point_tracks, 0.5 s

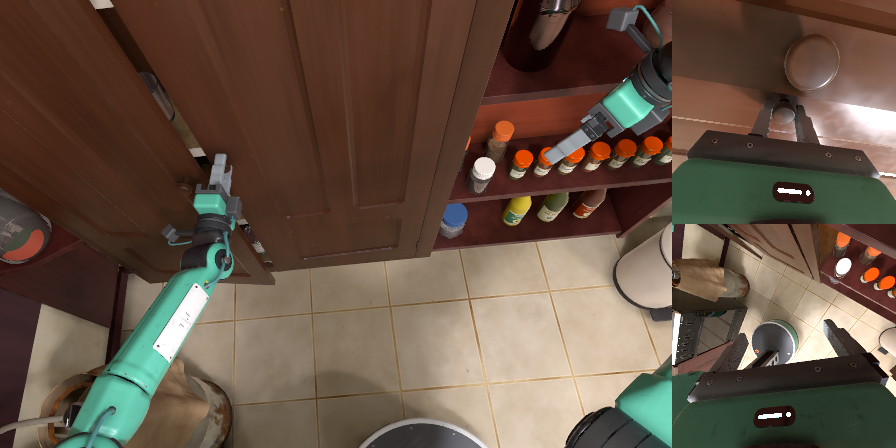R 359 -132 677, -32 36 88, 71 -52 47, 110. L -226 -117 904, 4 -91 42, -7 -42 -91, 32. Camera 1876, -8 -41 -91
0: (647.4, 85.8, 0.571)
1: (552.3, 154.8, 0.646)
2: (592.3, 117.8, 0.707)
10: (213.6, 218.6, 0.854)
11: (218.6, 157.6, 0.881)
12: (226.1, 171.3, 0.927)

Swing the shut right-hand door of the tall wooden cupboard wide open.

0: (648.0, 86.4, 0.570)
1: (552.6, 155.5, 0.645)
2: (592.7, 118.3, 0.706)
10: (215.7, 265.1, 0.813)
11: (230.0, 203.7, 0.852)
12: (232.9, 208.5, 0.870)
